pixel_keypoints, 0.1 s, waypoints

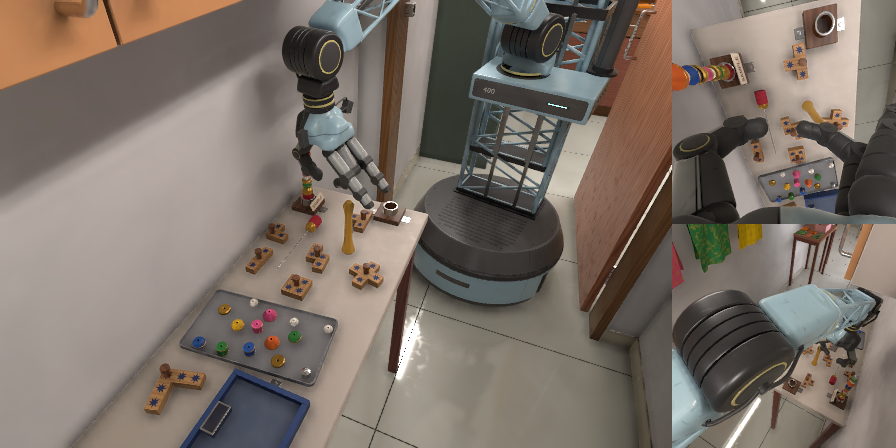R -15 -93 923, 9 75 66, 79 35 -51, 35, tips 0 -32 158, 30 125 157, 0 26 160, -30 125 157. Base. Camera 1357, -1 -77 -63

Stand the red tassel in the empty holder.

R471362502471430499487439503t500504500i500499500m500501500r500499500 B500500499
